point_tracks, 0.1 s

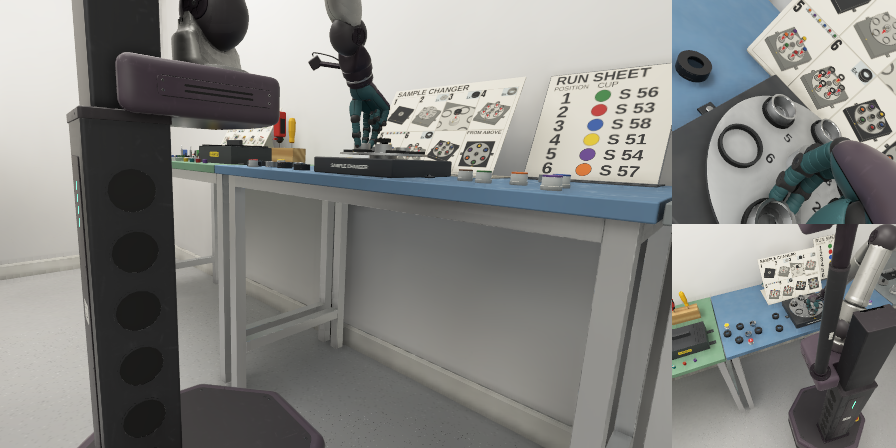R 65 -195 916, -4 98 17, 53 -13 84, 32, tips 15 22 124, 24 69 126, 6 68 125, -10 43 56, -22 42 51. Base. Camera 861, 3 -98 -17
0: (364.7, 88.6, 0.895)
1: (356.8, 140.6, 0.894)
2: (367.1, 141.7, 0.937)
3: (0.015, 0.022, 0.124)
4: (0.024, 0.069, 0.126)
5: (0.006, 0.068, 0.125)
6: (-0.010, 0.043, 0.056)
7: (-0.022, 0.042, 0.051)
base: (0.000, 0.000, 0.000)

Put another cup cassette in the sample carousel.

0: (364.8, 89.8, 0.896)
1: (358.5, 141.9, 0.901)
2: (365.8, 142.6, 0.932)
3: (0.017, 0.047, 0.117)
4: (0.023, 0.056, 0.122)
5: (0.006, 0.058, 0.121)
7: (-0.021, 0.041, 0.051)
